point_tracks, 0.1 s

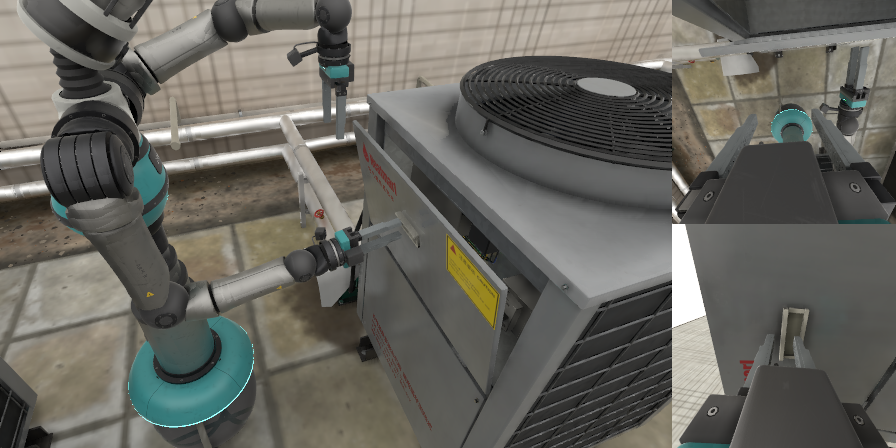R 133 13 867, 92 -33 23, 11 75 66, 28. L -6 -225 878, -1 78 63, 33 60 -73, 80. Camera 1422, 1 -78 -63
0: (345.7, 247.3, 0.840)
1: (394.3, 220.8, 0.851)
2: (394.5, 236.5, 0.882)
10: (332.6, 69.8, 0.802)
11: (339.8, 133.4, 0.841)
12: (325.7, 115.4, 0.915)

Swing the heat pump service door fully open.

0: (338.4, 247.9, 0.805)
1: (390.6, 221.0, 0.819)
2: (387.7, 245.1, 0.863)
10: (332.4, 69.7, 0.802)
11: (339.7, 133.3, 0.841)
12: (325.5, 115.3, 0.915)
